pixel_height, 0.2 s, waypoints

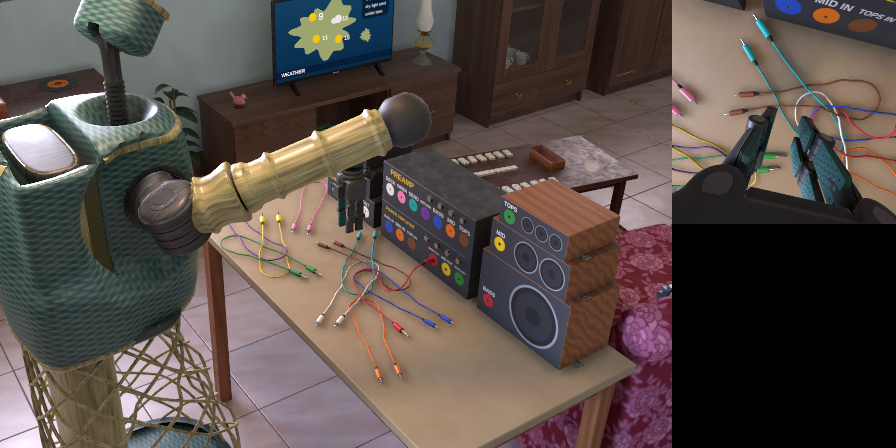R 53 1222 2031, 0 100 -1, 48 -1 -88, 30. Base. Camera 1350, 1 52 86, 100 -1 0

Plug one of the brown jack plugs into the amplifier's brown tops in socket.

R347220118500535499500 B500500500
